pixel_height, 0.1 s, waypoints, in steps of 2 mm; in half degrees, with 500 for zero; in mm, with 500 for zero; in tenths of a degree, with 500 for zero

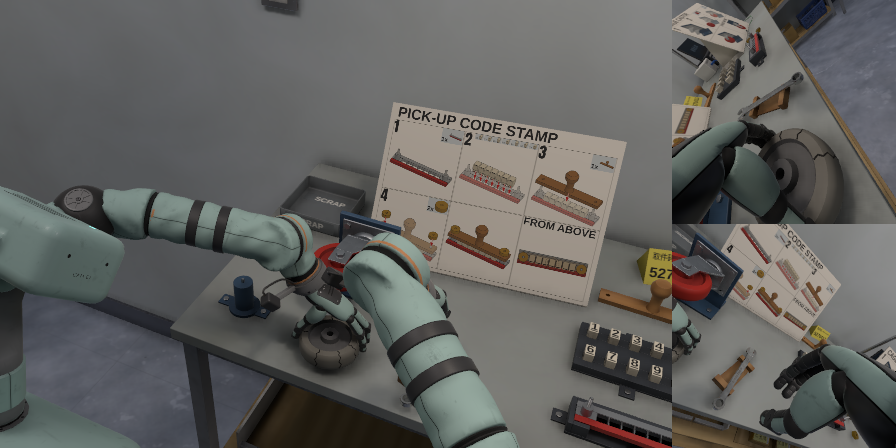R 126 640 608, 0 100 0, 70 0 72, 25, tips 13 21 105, 18 58 105, 3 58 105. L 14 799 750, -11 99 1, -99 -11 10, 81, tips 13 16 101, 18 -94 101, 3 -93 104. Base. Camera 1682, 2 60 80, 100 -3 0

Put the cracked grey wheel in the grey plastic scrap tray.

R416337521500501500501t500500500i500501500m500500499 L329337444500499499500t500485504i500508503m500509501 B499500500
